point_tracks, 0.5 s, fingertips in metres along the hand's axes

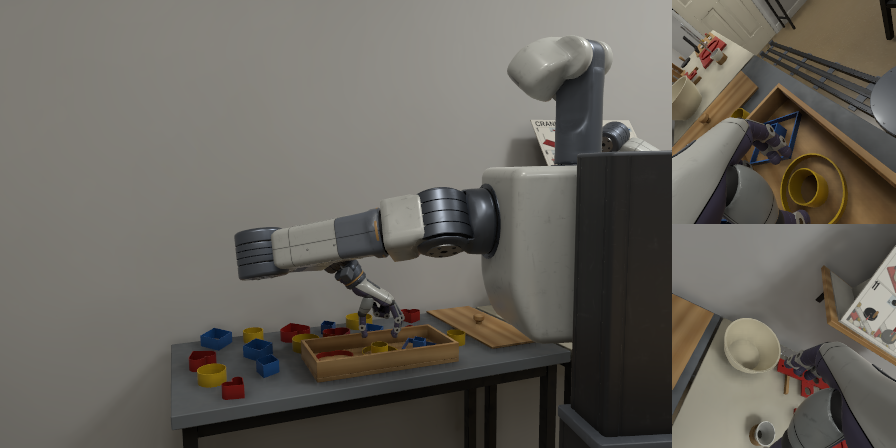R 657 -26 1367, 3 99 11, -6 -11 99, 96, tips 15 -12 123, 21 106 124, 4 106 125, -13 107 122, -28 104 102. L 109 270 1264, 2 99 12, -100 3 -6, 58, tips 15 -10 124, 24 -83 125, 6 -83 125, -10 -40 62, -22 -40 57. Base. Camera 1281, -3 -99 -11
0: (579.4, 168.8, 1.354)
1: (590.1, 215.4, 1.309)
2: (567.2, 211.6, 1.424)
3 thumb: (0.015, -0.012, 0.123)
4 index: (0.021, 0.106, 0.124)
5 middle: (0.004, 0.106, 0.125)
6 ring: (-0.013, 0.107, 0.122)
7 little: (-0.028, 0.104, 0.102)
10: (377.9, 284.0, 1.250)
11: (363.0, 331.6, 1.262)
12: (394.1, 330.3, 1.266)
13 thumb: (0.015, -0.010, 0.124)
14 index: (0.024, -0.083, 0.125)
15 middle: (0.006, -0.083, 0.125)
16 ring: (-0.010, -0.040, 0.062)
17 little: (-0.022, -0.040, 0.057)
base: (0.000, 0.000, 0.000)

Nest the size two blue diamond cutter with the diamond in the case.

0: (579.3, 168.8, 1.354)
1: (590.1, 215.4, 1.309)
2: (567.1, 211.6, 1.424)
10: (352.2, 269.7, 1.346)
11: (340.4, 316.0, 1.341)
12: (365.4, 311.3, 1.378)
14 index: (0.024, -0.084, 0.125)
15 middle: (0.006, -0.084, 0.125)
16 ring: (-0.010, -0.040, 0.066)
17 little: (-0.021, -0.039, 0.059)
